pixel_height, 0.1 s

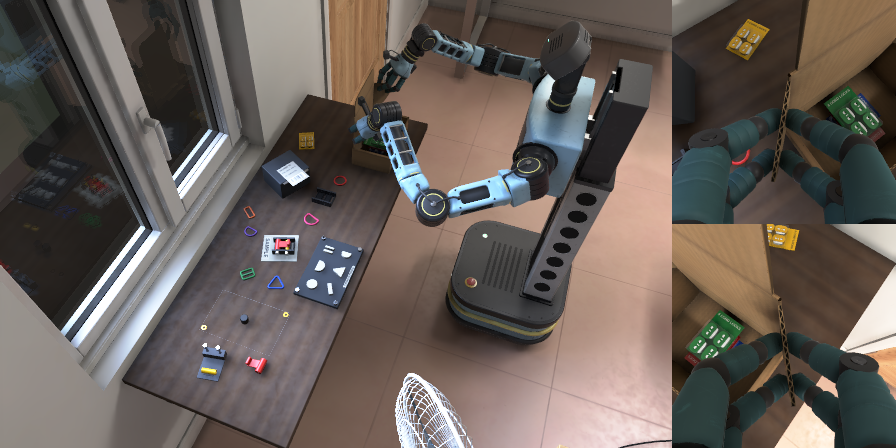R 135 1272 1571, -57 81 -14, -26 -2 97, 0, tips 18 -7 130, 19 7 131, -19 11 130, -19 -3 129. L 47 1272 1343, -33 81 49, 84 2 54, 0, tips 18 7 130, 19 -7 130, -19 -12 130, -19 2 129. Base. Camera 1439, -2 79 61, 100 2 0

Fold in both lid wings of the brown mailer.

R383090165499536503500t500511495i500481490m500484493r500512493 L362131165503464501501t500489495i500517491m500517492r500486491 B500500500
